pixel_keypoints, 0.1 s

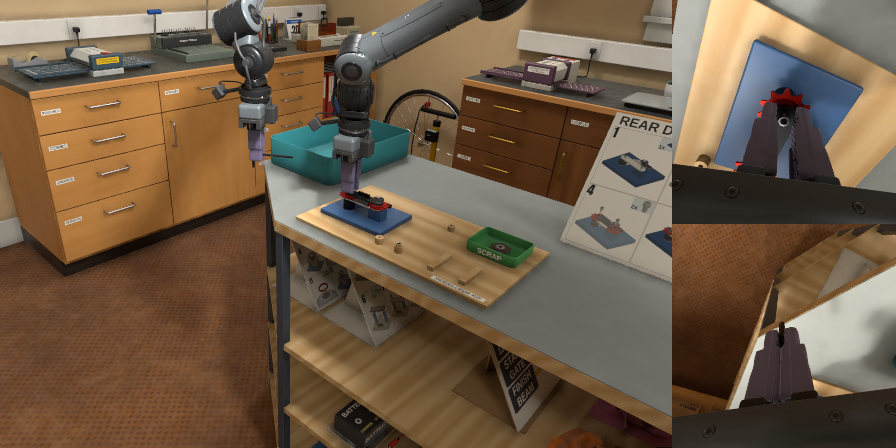R -179 -157 1204, -4 89 45, 16 -44 88, 4. L 32 -87 1199, -4 89 46, 47 -39 79, 16. Base. Camera 1409, 4 -89 -46

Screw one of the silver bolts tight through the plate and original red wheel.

R419317500419397503422394498 L516365501513437502513446499
